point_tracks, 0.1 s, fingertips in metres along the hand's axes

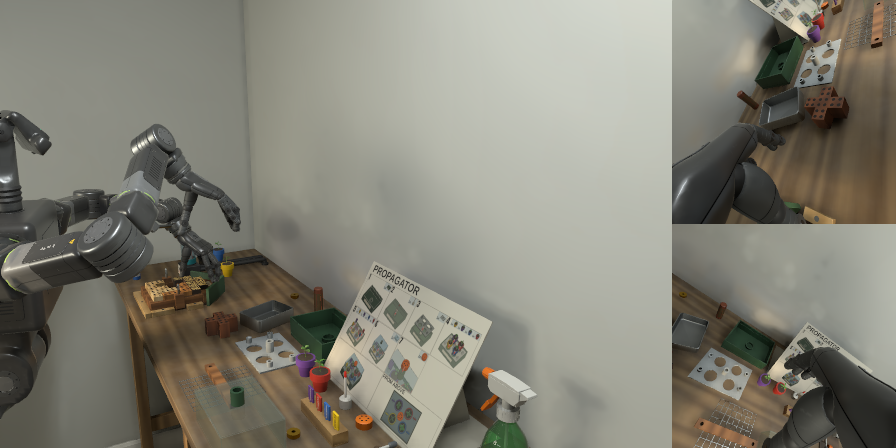R -291 8 1322, 1 97 25, 93 -10 36, 96, tips 15 -12 123, 21 106 124, 4 106 125, -13 107 122, -28 104 102. L -422 159 1779, 0 97 25, -95 -8 31, 96, tips 15 12 123, 24 -104 125, 6 -106 126, -10 -40 66, -21 -39 60. Base. Camera 713, -1 -97 -25
0: (203.6, 174.5, 1.292)
1: (181.2, 229.3, 1.301)
2: (232.4, 224.0, 1.343)
3 thumb: (0.015, -0.012, 0.123)
4 index: (0.021, 0.106, 0.124)
5 middle: (0.004, 0.106, 0.125)
6 ring: (-0.013, 0.107, 0.122)
7 little: (-0.028, 0.104, 0.102)
10: (195.2, 237.2, 1.749)
11: (181.2, 272.7, 1.797)
12: (214.2, 276.9, 1.761)
13 thumb: (0.015, 0.012, 0.123)
14 index: (0.024, -0.104, 0.125)
15 middle: (0.006, -0.106, 0.126)
16 ring: (-0.010, -0.040, 0.066)
17 little: (-0.021, -0.039, 0.060)
base: (0.000, 0.000, 0.000)

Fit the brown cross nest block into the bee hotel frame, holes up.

0: (203.8, 174.6, 1.292)
1: (181.3, 229.4, 1.301)
2: (232.5, 224.0, 1.343)
10: (202.2, 240.5, 1.698)
11: (192.9, 275.2, 1.764)
12: (217.5, 283.4, 1.692)
13 thumb: (0.015, 0.012, 0.124)
14 index: (0.024, -0.106, 0.124)
15 middle: (0.006, -0.105, 0.126)
